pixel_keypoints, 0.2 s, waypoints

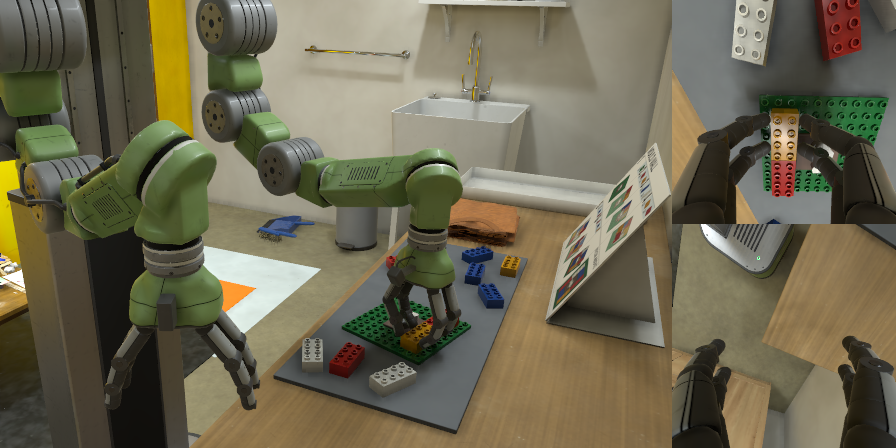R -169 183 668, -2 94 35, 100 2 3, 126, tips 18 -74 147, 18 74 147, -18 74 147, -18 -74 147. L 134 172 965, -3 94 34, -74 -25 62, 31, tips 18 24 146, 18 -23 146, -18 -23 146, -18 24 145. Base. Camera 1333, 2 -94 -35

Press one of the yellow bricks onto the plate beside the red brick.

R340599500282741500413742501 L584543477562637483595658473t500507500i500492500m500492500r500507501 B500500500
